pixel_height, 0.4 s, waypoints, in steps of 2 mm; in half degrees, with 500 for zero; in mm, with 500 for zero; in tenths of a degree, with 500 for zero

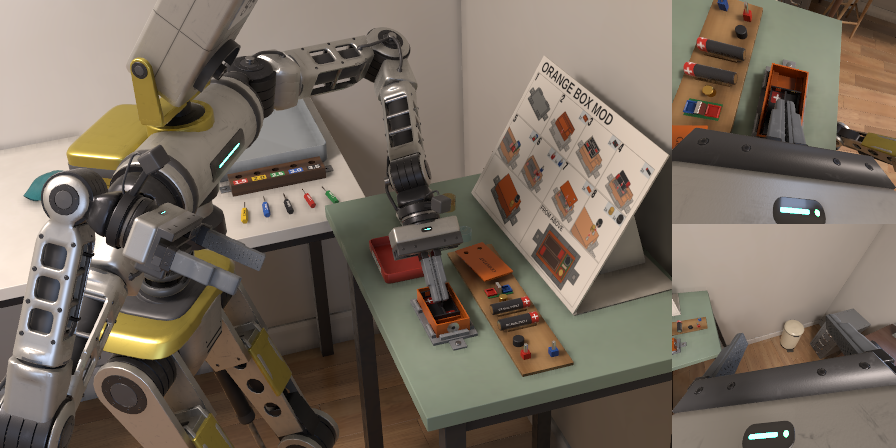R -163 659 952, 89 37 -28, -12 -39 -91, 110. L 82 1031 1379, 16 72 -68, -97 0 -23, 2. Base. Camera 1910, -5 54 84, 100 9 0

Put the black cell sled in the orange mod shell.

R241269625 L439295438500500500499 B500500500
